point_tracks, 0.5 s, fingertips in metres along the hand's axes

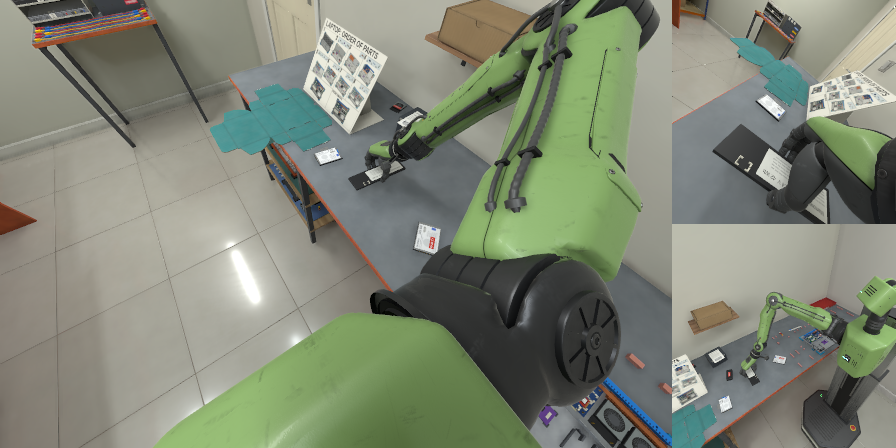R 134 -170 750, 5 48 88, -49 -75 44, 50, tips 15 13 124, 24 78 125, 5 78 125, -10 43 56. Base. Camera 629, 0 -51 -86
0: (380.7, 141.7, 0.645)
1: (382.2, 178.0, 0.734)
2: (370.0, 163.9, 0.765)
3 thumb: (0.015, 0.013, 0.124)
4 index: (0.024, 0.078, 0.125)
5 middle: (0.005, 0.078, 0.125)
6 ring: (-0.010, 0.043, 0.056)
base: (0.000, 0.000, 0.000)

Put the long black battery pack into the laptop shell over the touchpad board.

0: (381.9, 141.8, 0.643)
1: (381.8, 176.5, 0.736)
2: (372.1, 165.4, 0.760)
3 thumb: (0.016, 0.027, 0.122)
4 index: (0.024, 0.072, 0.125)
5 middle: (0.006, 0.071, 0.124)
base: (-0.109, 0.004, -0.076)
